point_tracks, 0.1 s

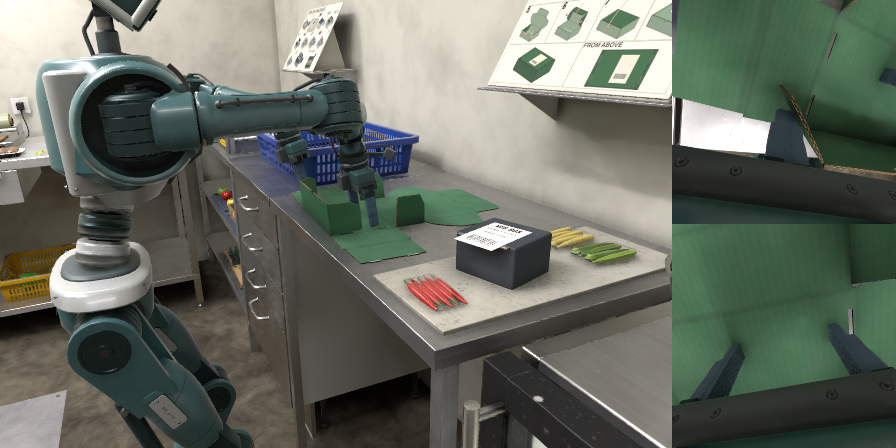R 68 -23 1236, 20 91 38, 35 29 -89, 96. L -82 -102 1375, 30 93 23, 37 11 -92, 0. Base. Camera 402, -4 -94 -33
0: (354.3, 166.0, 1.191)
1: (354.1, 207.0, 1.287)
2: (373.5, 220.4, 1.184)
10: (289.7, 141.6, 1.348)
11: (305.3, 185.1, 1.366)
12: (302.9, 184.8, 1.384)
base: (0.000, 0.000, 0.000)

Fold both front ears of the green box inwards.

0: (354.9, 171.1, 1.194)
1: (354.3, 211.4, 1.291)
2: (373.8, 225.5, 1.188)
10: (300.7, 140.4, 1.337)
11: (315.0, 184.7, 1.348)
12: (311.9, 185.0, 1.366)
